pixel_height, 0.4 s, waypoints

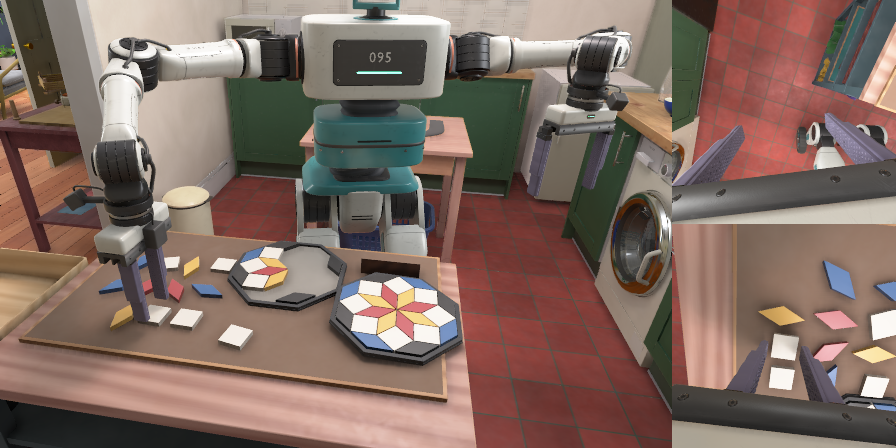R -313 502 635, 0 100 0, 21 0 98, 51. L 476 378 881, 0 100 0, -96 0 -29, 128. Base. Camera 545, 1 48 88, 100 -1 0

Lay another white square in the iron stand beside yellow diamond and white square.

R152308027500501500500 L561185166 B500500500
